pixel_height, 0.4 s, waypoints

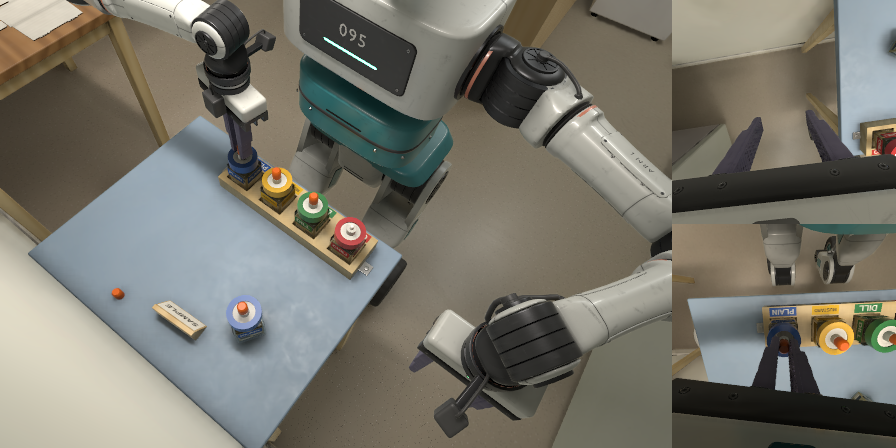R -124 669 510, 0 100 -1, 68 -1 -74, 16. L 204 620 82, 0 100 0, -80 0 60, 68. Base. Camera 800, 8 88 46, 100 -9 0

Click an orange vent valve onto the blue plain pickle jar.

R241149123501500500484 L440380179500500500500 B500500500
